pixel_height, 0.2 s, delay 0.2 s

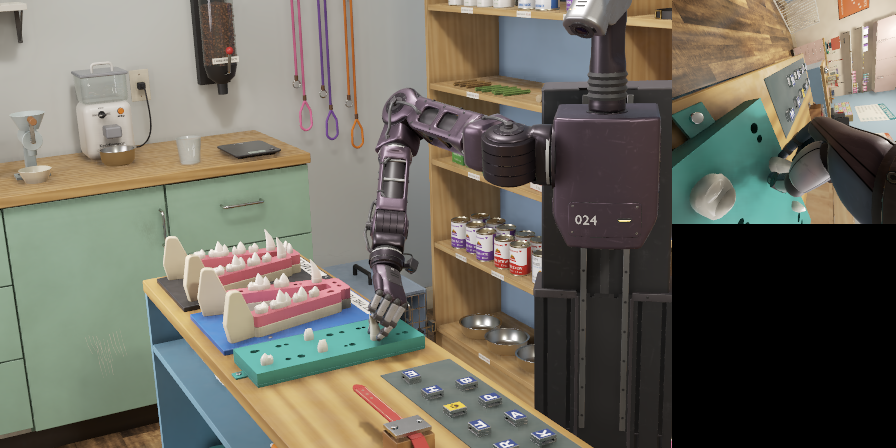R 38 673 1663, -48 85 -22, 42 0 -91, 10, tips 13 23 104, 13 54 106, 6 37 62, -8 34 55, -18 32 50. Base. Camera 712, -1 27 96, 100 5 0

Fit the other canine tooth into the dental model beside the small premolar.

R376331039500500500490t500506500i500495499m500500500l501500500 B500500500
